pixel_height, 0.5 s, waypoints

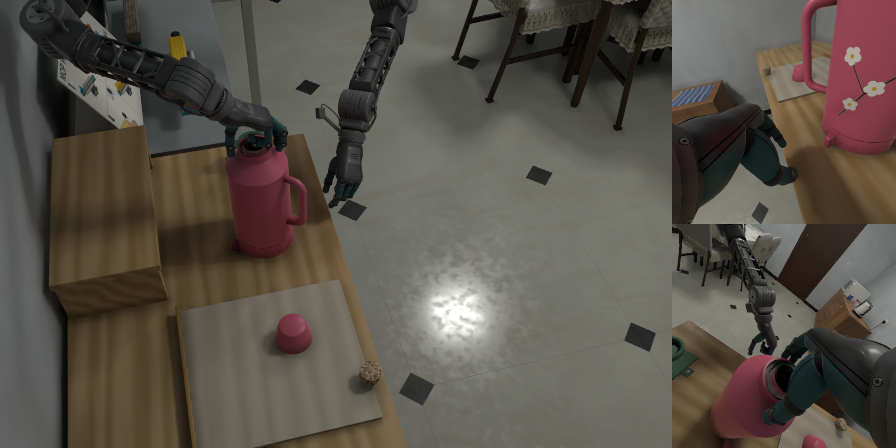R -165 979 1061, 0 100 0, 96 0 27, 82, tips 15 -2 124, 24 95 126, 6 95 125, -10 40 66. L -13 1211 1143, -40 91 -11, -26 0 96, 22, tips 15 -21 125, 15 -72 125, 6 -43 74, -10 -40 66. Base. Camera 1263, 0 75 66, 100 0 0

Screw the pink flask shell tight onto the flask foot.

R254146285500398500501t500500500i500501500m500500500r500500500 L329195052500500500499t500500500i499500500m500500500r500500500 B500500500
